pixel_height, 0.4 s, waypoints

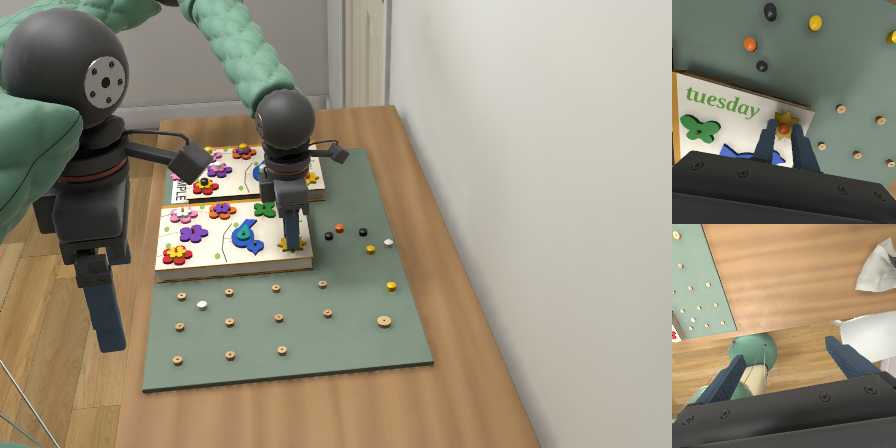R -200 432 536, 0 100 0, 18 0 -98, 110. L -81 720 1030, 0 100 0, 18 0 -98, 22. Camera 775, -1 56 83, 100 1 0

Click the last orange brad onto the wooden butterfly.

R114291343 L292227068500500500505
